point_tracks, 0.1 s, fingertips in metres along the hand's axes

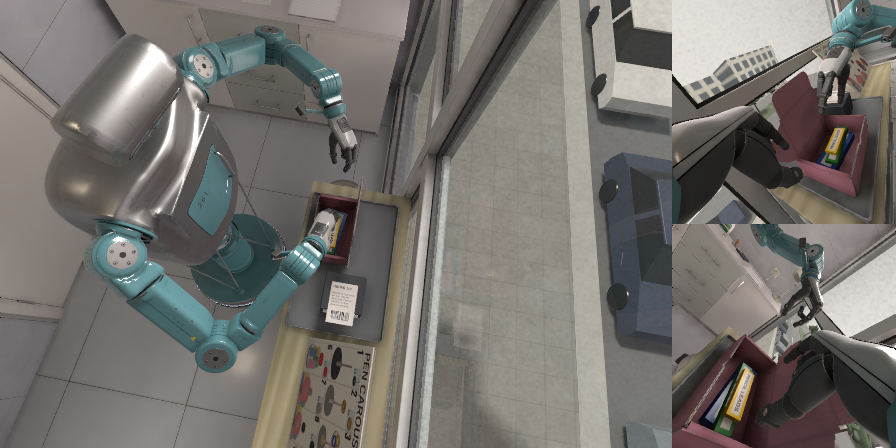R -17 15 984, 23 13 96, 31 -95 6, 55, tips 15 -1 124, 15 93 126, 6 43 74. L 13 -175 1020, -10 68 72, -67 -58 46, 19, tips 15 -22 125, 15 -69 126, 6 -43 74. Base. Camera 1082, 3 -33 -94
0: (317.0, 222.7, 0.869)
1: (324.7, 241.0, 0.982)
2: (332.9, 215.9, 0.987)
3 thumb: (0.015, -0.001, 0.124)
4 index: (0.015, 0.093, 0.126)
5 middle: (0.006, 0.043, 0.074)
10: (344.2, 127.2, 0.933)
11: (335.0, 160.0, 1.029)
12: (344.0, 166.8, 1.011)
13 thumb: (0.015, -0.022, 0.125)
14 index: (0.015, -0.069, 0.126)
15 middle: (0.006, -0.043, 0.074)
base: (0.000, 0.000, 0.000)

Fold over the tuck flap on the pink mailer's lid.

0: (317.7, 232.2, 0.831)
1: (324.6, 242.6, 0.951)
2: (333.4, 218.8, 0.945)
3 thumb: (0.015, 0.001, 0.125)
4 index: (0.015, 0.090, 0.126)
5 middle: (0.006, 0.043, 0.073)
10: (334.8, 143.8, 0.948)
11: (325.9, 176.3, 1.038)
12: (333.5, 181.4, 1.025)
13 thumb: (0.015, -0.027, 0.124)
14 index: (0.015, -0.064, 0.125)
